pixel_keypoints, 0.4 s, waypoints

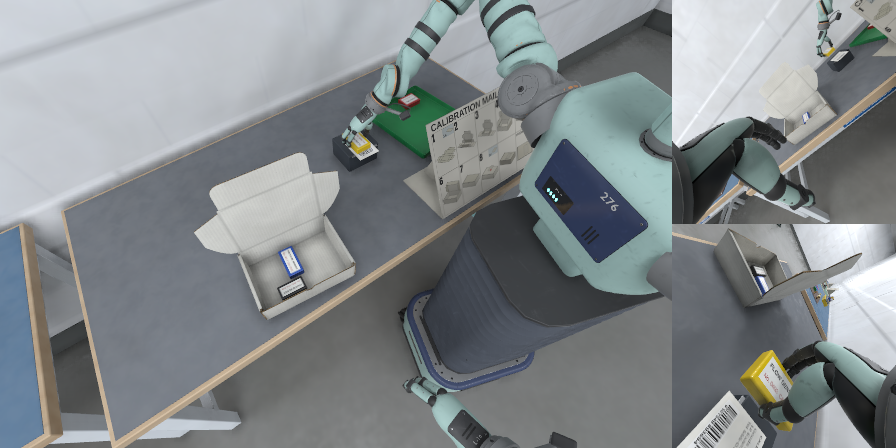R 61 -256 967, -10 33 94, -83 49 -26, 45, tips 13 9 105, 18 66 105, 3 67 105. L 151 284 498, -13 37 92, 67 71 -19, 68, tips 13 1 104, 17 -79 105, 3 -79 105. Base. Camera 842, -5 -54 -84

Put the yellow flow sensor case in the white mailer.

R535395419534423427519435431t501521497i499487498m500492498 L633791500616806499573733501t500500500i500499500m500499500 B500500500
